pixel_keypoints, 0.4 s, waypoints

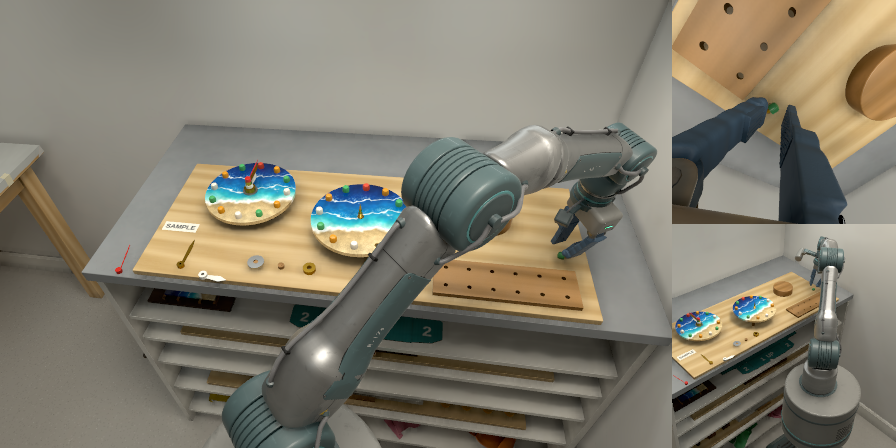R 459 32 959, 1 59 81, -32 -77 56, 22. Base. Camera 789, -5 -71 -71

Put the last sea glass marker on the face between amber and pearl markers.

R741472488721534495724508491
